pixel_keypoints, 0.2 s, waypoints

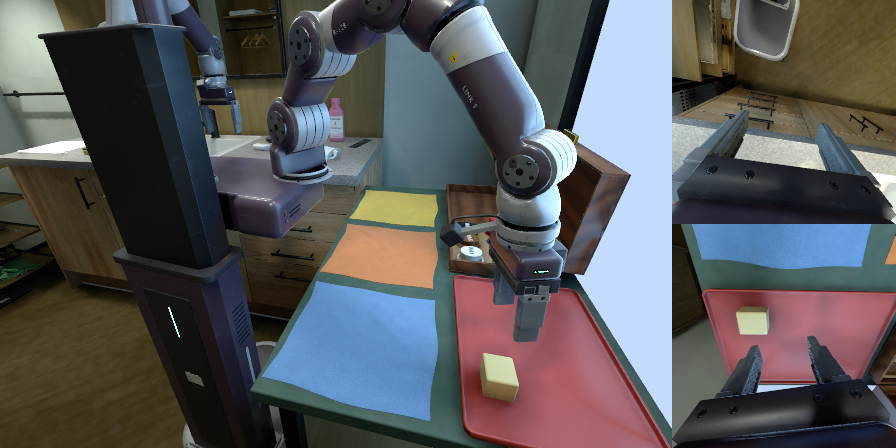R 257 129 460, 14 89 44, 7 -45 89, 63. L -361 -306 1022, 3 89 45, -96 -9 26, 94. Base. Camera 431, -4 -89 -45

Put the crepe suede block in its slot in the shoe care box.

R681551436681700436664631443 L380296500 B500500500
